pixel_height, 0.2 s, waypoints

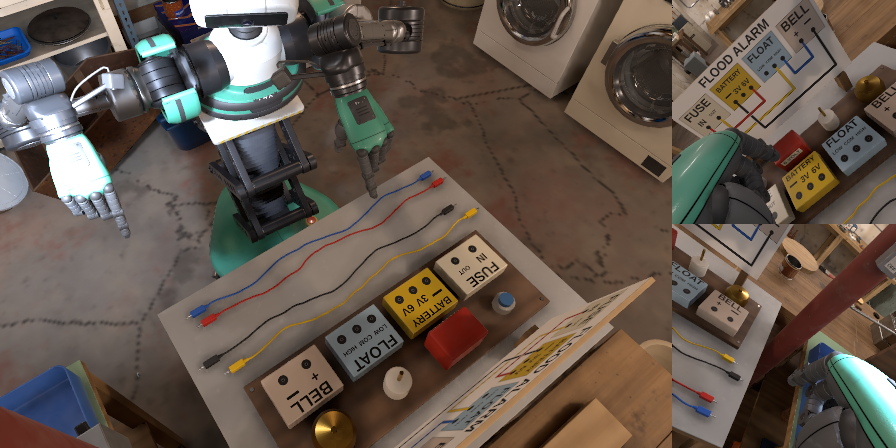R -367 662 475, 0 100 0, 50 0 -87, 72, tips 15 -12 123, 16 105 124, 6 44 76, -10 40 69, -22 38 66. L 40 641 543, 0 100 0, -50 0 87, 72, tips 15 12 123, 16 -105 124, 6 -43 75, -10 -40 66, -21 -39 60. Base. Camera 982, 1 83 56, 100 -1 0

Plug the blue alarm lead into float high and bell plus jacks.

R114206320500500500499t500500500i500501500m500500499r500501497l500501496 L355168341500500500499t500500500i500500500m500500500r500500500l500500500 B500500500
